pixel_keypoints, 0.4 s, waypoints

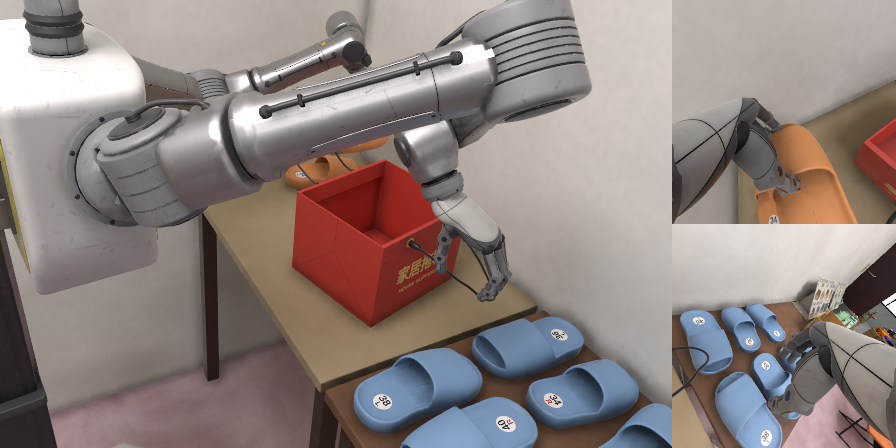R 208 83 970, -10 83 55, 82 38 -43, 64, tips 12 11 134, 25 91 135, 7 91 135, -12 91 132. L 82 -254 1491, -15 91 39, -79 12 -60, 48, tips 11 -7 134, 16 -93 136, 7 -49 68, -11 -47 60. Base. Camera 1619, 9 -83 -55

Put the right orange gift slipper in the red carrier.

R644482499603559501653593498t500500500i500500500m500500500r500500500 L555268442537346446552345441t498487499i501513499m500501500r500501500 B500500500
